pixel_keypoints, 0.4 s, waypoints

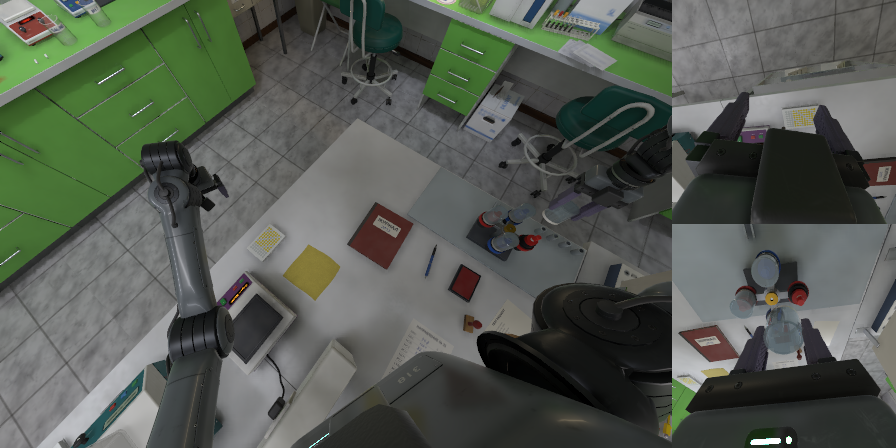R 613 -39 597, -9 48 87, 83 52 -20, 47. L -379 -71 658, -16 29 94, 84 -46 28, 94. Camera 815, 0 -36 -93

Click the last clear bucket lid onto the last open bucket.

R763472599707498579727514583 L352434500
